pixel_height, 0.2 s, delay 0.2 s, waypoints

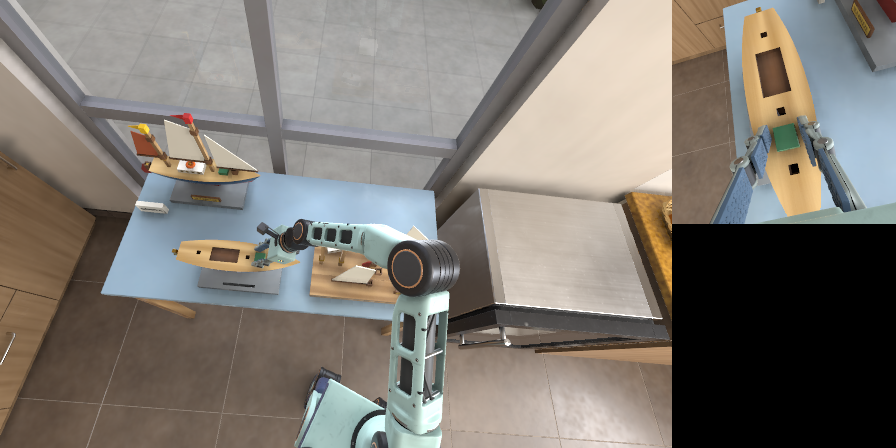R -168 957 318, -57 82 4, 7 0 100, 41. Base. Camera 1076, 8 91 42, 100 -8 0

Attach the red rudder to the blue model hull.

R260252148500501500500 B500500500
